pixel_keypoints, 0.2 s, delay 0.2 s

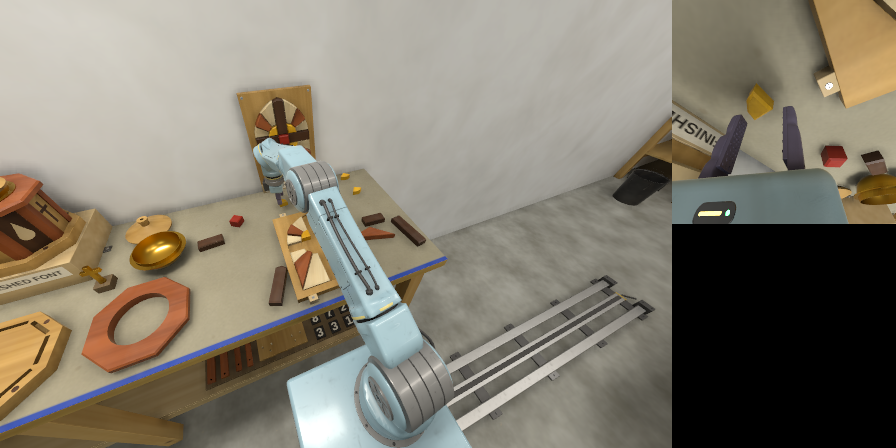R -215 -90 896, 0 71 71, 7 71 -71, 44. Base. Head -22 45. Camera 1456, 0 -71 -70

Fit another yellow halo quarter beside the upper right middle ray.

R436427522441458518442473521 B500500500
